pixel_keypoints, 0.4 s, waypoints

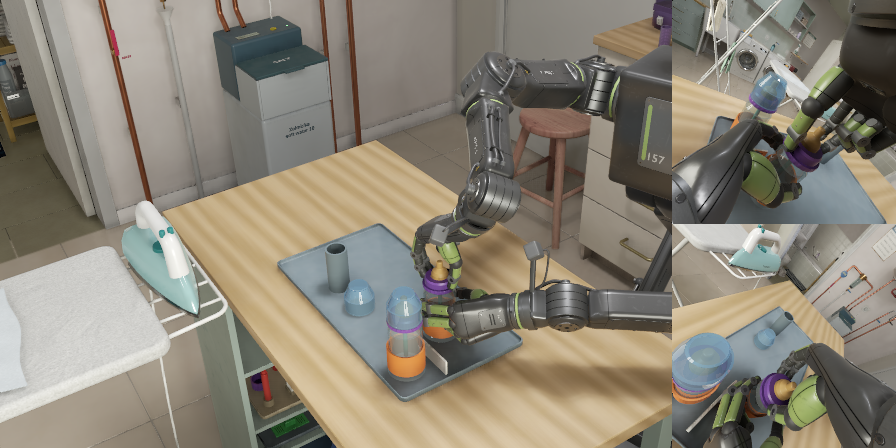R 174 87 1371, 9 82 56, -65 -38 66, 43, tips 16 15 124, 24 72 125, 6 75 125, -10 43 56, -22 42 51. L 179 133 1396, -49 -11 87, 83 -35 43, 48, tips 16 -12 124, 23 -75 125, 7 -76 125, -10 -43 56, -22 -42 51. Base. Camera 1774, -8 -84 -54

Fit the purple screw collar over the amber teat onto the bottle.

R600487499613583502591565496t500499500i500501500m500501500r500500500l501499501 L645634500613604498589622503t503459489i498521495m499521493r500500500l500500500 B500500500
